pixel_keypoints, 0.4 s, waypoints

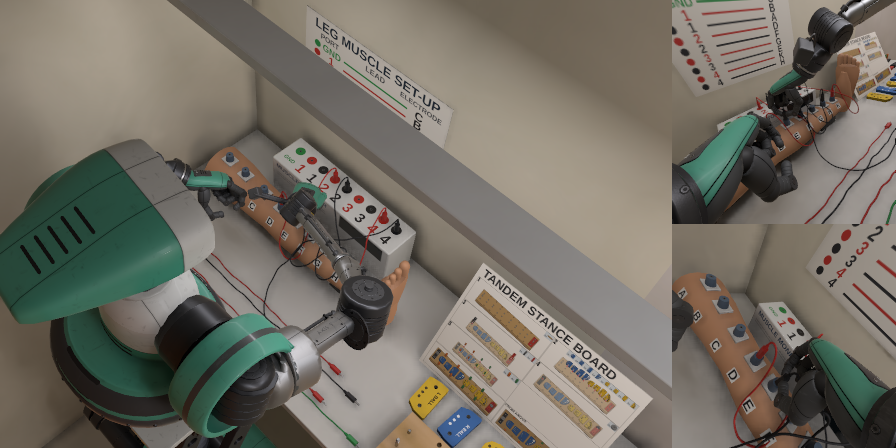R -90 -25 1805, -12 50 86, 27 -81 52, 1, tips 17 35 106, 19 56 109, 6 45 62, -11 43 56, -22 42 51. L -246 -22 1752, 34 78 52, -89 44 -8, 12, tips 18 -28 106, 18 -66 108, 6 -44 74, -10 -40 66, -21 -39 60. Base. Camera 2420, 6 -58 -81

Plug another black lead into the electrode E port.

R466444502461488502463482500t504525484i505477482m500500500r500500500l501500501 L373420501387489501402478501t500500500i500500500m500500500r500500500l500499499 B500500500
